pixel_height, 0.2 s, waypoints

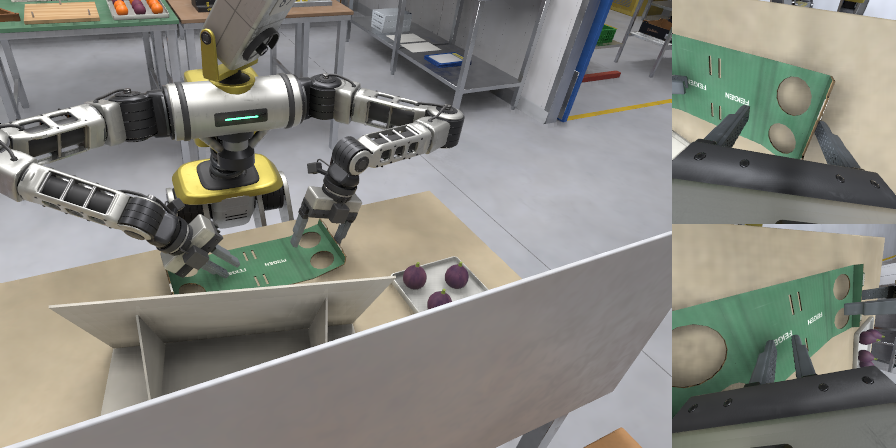R -168 688 741, 61 74 27, 67 -67 31, 22. L 7 680 826, -28 95 -13, 86 31 40, 92. Base. Camera 712, 4 61 79, 100 -7 0

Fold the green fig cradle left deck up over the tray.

R228269015501500501502 L313241035498500505500 B500500500
